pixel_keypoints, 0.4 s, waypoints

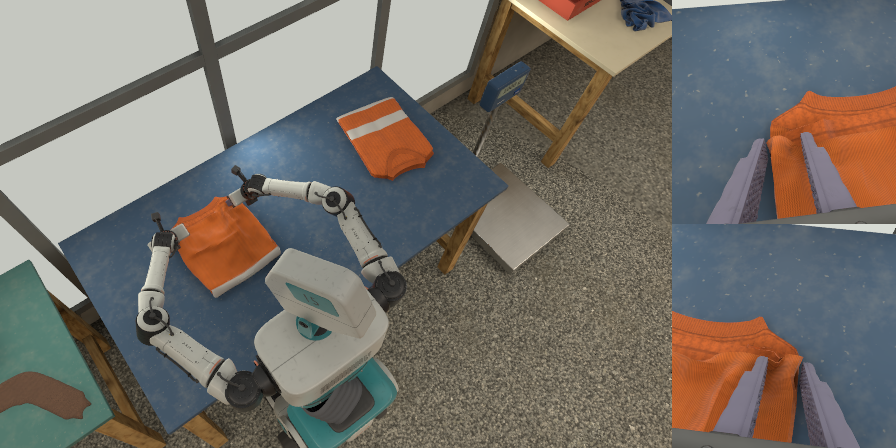R -383 -90 1947, -48 15 86, 71 -51 49, 36. L -580 42 1865, -18 -6 98, 84 -52 12, 37. Base. Camera 1684, 3 -49 -87

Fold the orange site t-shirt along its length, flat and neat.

R408453501392468501402459499 L334520501345511501334520502 B500500500
